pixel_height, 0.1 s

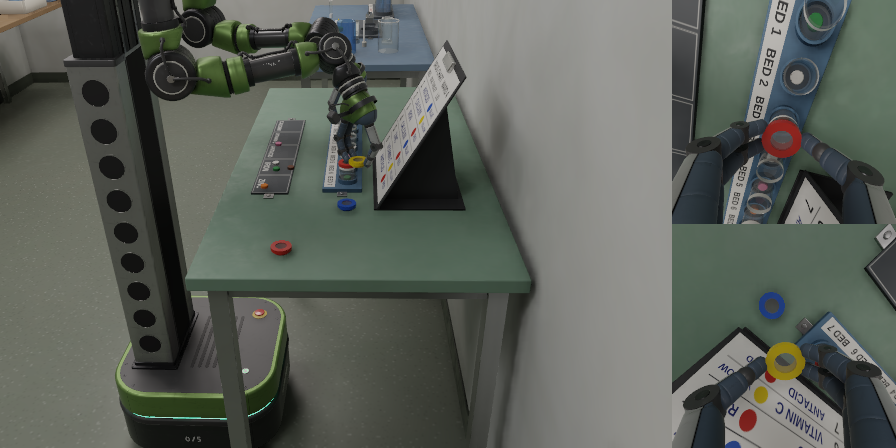R 40 554 1280, 0 100 -1, -72 1 69, 33, tips 0 -25 145, 12 25 146, -12 25 146. L 27 577 1610, 0 100 1, 99 0 16, 34, tips 0 25 145, 12 -26 146, -12 -27 147. Base. Camera 655, -1 49 87, 100 2 0

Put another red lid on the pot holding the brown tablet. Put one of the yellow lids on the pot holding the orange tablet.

R353149099501480500485t500509498i500494499m500493498 L349117077500500500485t500493498i500505499m500507499 B500500500
